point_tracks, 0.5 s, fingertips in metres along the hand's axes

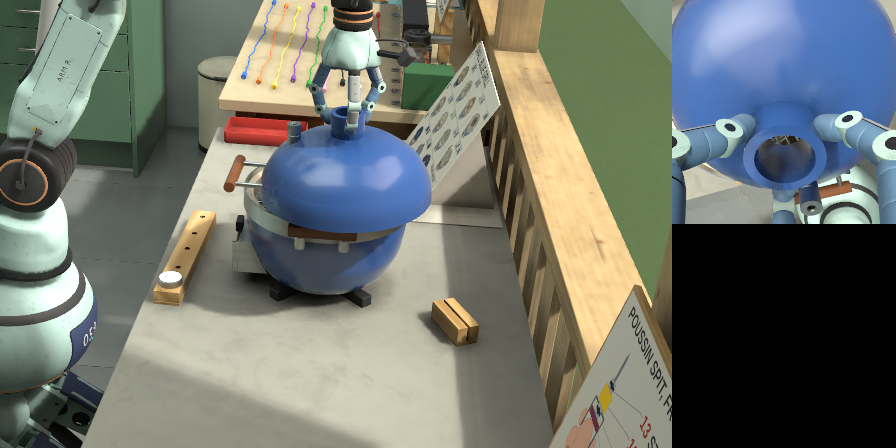R 19 -165 1547, -4 89 46, -80 25 -55, 45, tips 0 -30 146, 26 16 146, -27 15 146. Base. Camera 901, 6 -89 -46
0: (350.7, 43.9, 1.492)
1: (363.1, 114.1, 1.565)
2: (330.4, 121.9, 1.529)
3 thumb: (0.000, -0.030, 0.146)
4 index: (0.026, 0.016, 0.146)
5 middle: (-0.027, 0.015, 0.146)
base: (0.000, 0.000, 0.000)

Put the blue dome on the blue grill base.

0: (341.7, 29.6, 1.540)
1: (348.5, 100.4, 1.606)
2: (324.5, 105.1, 1.576)
3 thumb: (0.000, 0.002, 0.129)
4 index: (-0.012, -0.007, 0.118)
5 middle: (0.013, -0.007, 0.118)
